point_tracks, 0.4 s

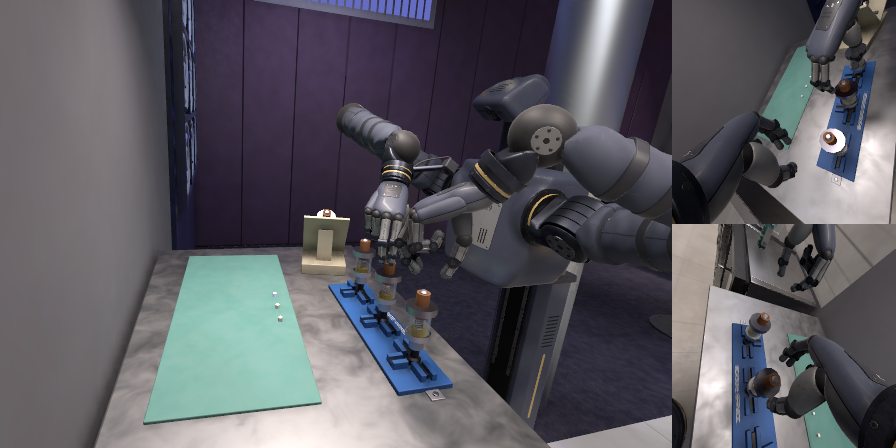R 108 55 774, -7 96 27, -30 24 -92, 58, tips 15 10 125, 24 83 125, 6 83 126, -10 40 61, -22 40 56. L 139 62 569, -8 96 27, 90 19 -39, 27, tips 15 -26 124, 24 -68 125, 6 -68 125, -10 -40 66, -21 -39 59. Base. Camera 1281, 8 -96 -27
0: (396.7, 191.2, 0.741)
1: (392.8, 245.2, 0.810)
2: (386.0, 257.2, 0.738)
3: (0.015, 0.010, 0.125)
4: (0.024, 0.083, 0.125)
5: (0.006, 0.083, 0.126)
6: (-0.010, 0.040, 0.061)
7: (-0.022, 0.040, 0.056)
10: (443.5, 183.8, 0.536)
11: (447.3, 269.3, 0.559)
12: (414.7, 261.9, 0.578)
13: (0.015, -0.026, 0.124)
14: (0.024, -0.068, 0.125)
15: (0.006, -0.068, 0.125)
16: (-0.010, -0.040, 0.066)
17: (-0.021, -0.039, 0.059)
base: (0.000, 0.000, 0.000)

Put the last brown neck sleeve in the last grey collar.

0: (381.1, 169.9, 0.787)
1: (379.6, 222.2, 0.860)
2: (369.6, 232.7, 0.778)
3: (0.015, 0.005, 0.125)
4: (0.024, 0.089, 0.125)
5: (0.006, 0.090, 0.126)
6: (-0.010, 0.040, 0.065)
7: (-0.022, 0.040, 0.058)
10: (443.2, 183.7, 0.536)
11: (447.2, 269.2, 0.560)
12: (414.4, 261.7, 0.579)
